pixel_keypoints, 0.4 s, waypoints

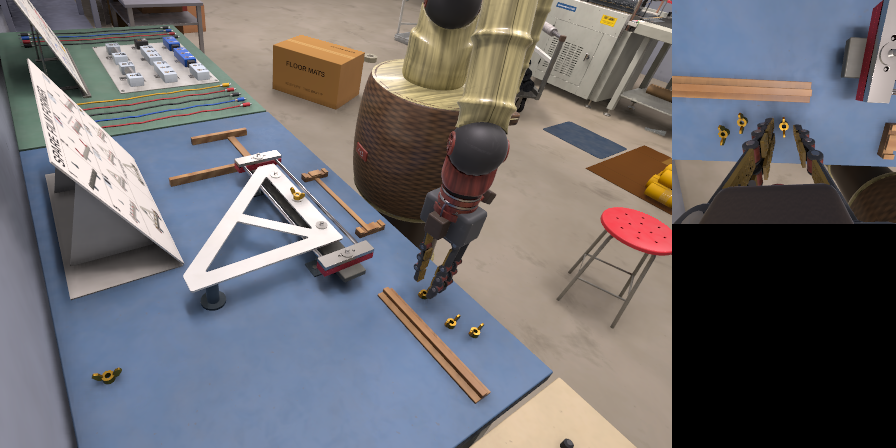R 174 101 791, -11 77 63, -62 -55 56, 31. Base. Camera 605, 11 -77 -63

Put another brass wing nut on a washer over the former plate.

R606525527598607524579582523 B500500500
